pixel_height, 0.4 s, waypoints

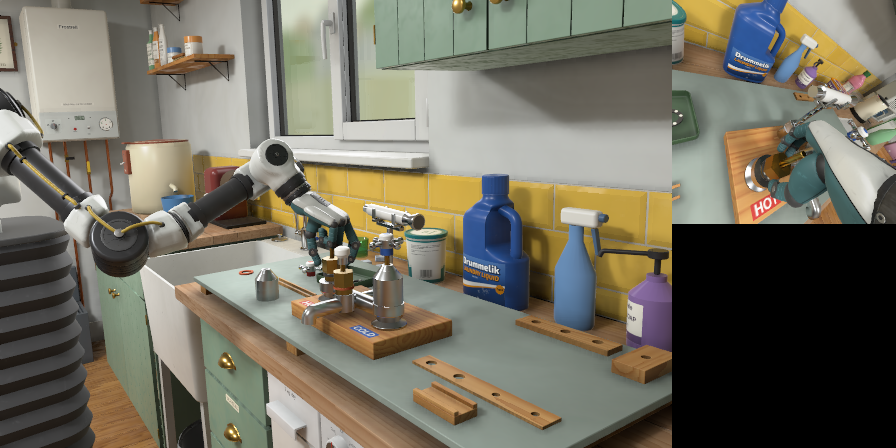R -20 266 1090, 0 100 1, 97 0 -22, 41, tips 15 18 124, 24 74 125, 6 75 125, -10 41 60, -21 40 54. Base. Camera 416, -1 18 98, 100 4 0

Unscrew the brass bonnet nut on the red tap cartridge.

R331258150499605501501t500500500i500500500m500500500r500499504l500500503 B500500500
